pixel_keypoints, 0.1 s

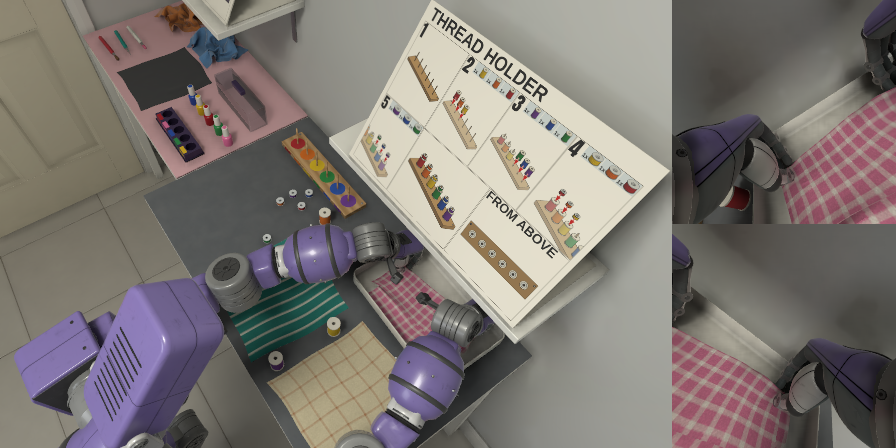R 292 224 1114, 1 56 83, 79 -51 33, 8, tips 15 36 124, 21 58 125, 4 59 125, -13 57 122. L 166 100 1202, 1 55 84, -79 52 -33, 6, tips 15 -37 124, 21 -59 125, 4 -57 125, -13 -57 122. Base. Camera 1081, 0 -56 -83

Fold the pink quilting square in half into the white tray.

R642613498624654497635641499t500495500i500505500m500505500r500506500 L574521496563566496574555498t500507500i500496500m500494500r500494500 B500500500
